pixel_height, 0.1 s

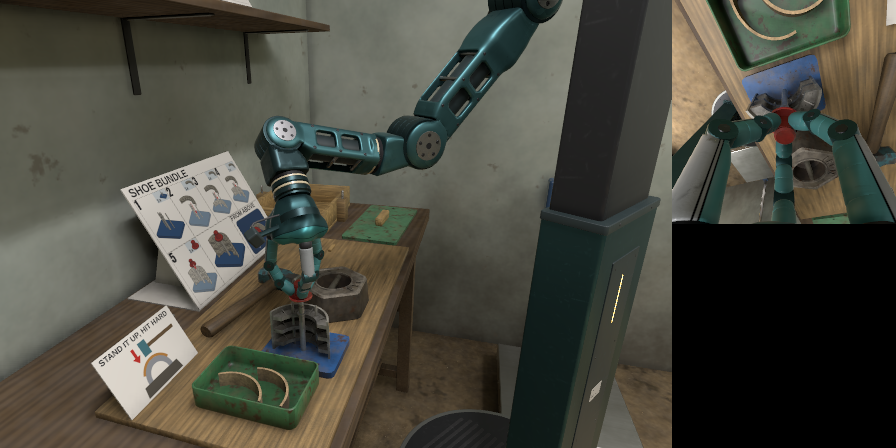R -67 350 644, 0 100 0, -41 0 91, 13, tips 0 -13 151, 12 7 152, -16 9 152. Base. Camera 501, -1 35 94, 100 2 0

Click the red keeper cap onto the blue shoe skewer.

R298288146500500500505t499524485i469484476m533480473 B500500500
